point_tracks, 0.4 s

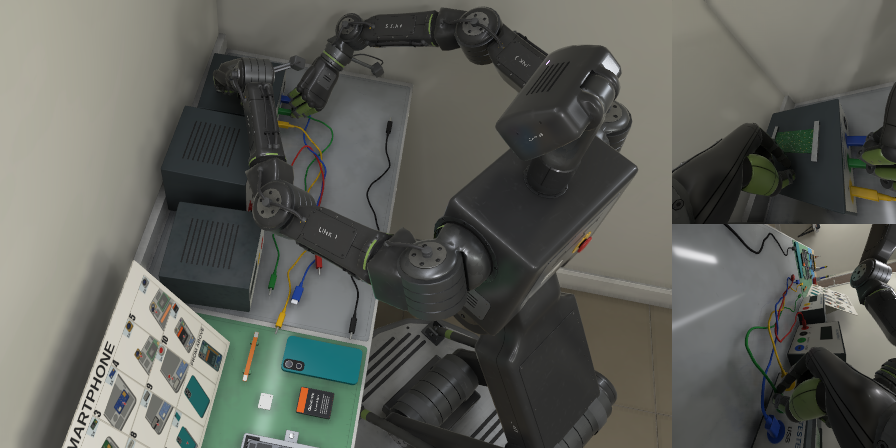R -93 -257 1702, -67 35 66, -13 82 -56, 0, tips 17 37 124, 16 54 126, 7 44 67, -10 41 59, -22 40 54. L -207 -278 1643, -10 48 87, 44 80 -40, 0, tips 15 -37 125, 16 -56 125, 7 -44 74, -10 -40 66, -21 -39 60. Base. Camera 1345, 8 -54 -84
0: (329.2, 85.3, 1.623)
1: (295.0, 106.9, 1.708)
2: (293.6, 113.3, 1.697)
3: (0.017, 0.037, 0.124)
4: (0.016, 0.054, 0.126)
5: (0.007, 0.044, 0.067)
6: (-0.010, 0.041, 0.059)
7: (-0.022, 0.040, 0.054)
10: (240.1, 59.7, 1.538)
11: (242.6, 99.9, 1.639)
12: (239.1, 93.2, 1.647)
13: (0.015, -0.037, 0.125)
14: (0.016, -0.056, 0.125)
15: (0.007, -0.044, 0.074)
16: (-0.010, -0.040, 0.066)
17: (-0.021, -0.039, 0.060)
base: (0.000, 0.000, 0.000)

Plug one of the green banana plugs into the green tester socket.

0: (328.7, 85.2, 1.625)
1: (294.8, 105.9, 1.711)
2: (293.0, 114.2, 1.697)
3: (0.015, 0.029, 0.124)
4: (0.015, 0.064, 0.126)
5: (0.006, 0.044, 0.074)
6: (-0.010, 0.039, 0.064)
7: (-0.021, 0.039, 0.057)
10: (240.8, 67.1, 1.556)
11: (243.2, 106.6, 1.656)
12: (239.6, 100.0, 1.664)
13: (0.020, -0.040, 0.125)
14: (0.016, -0.057, 0.126)
17: (-0.021, -0.039, 0.059)
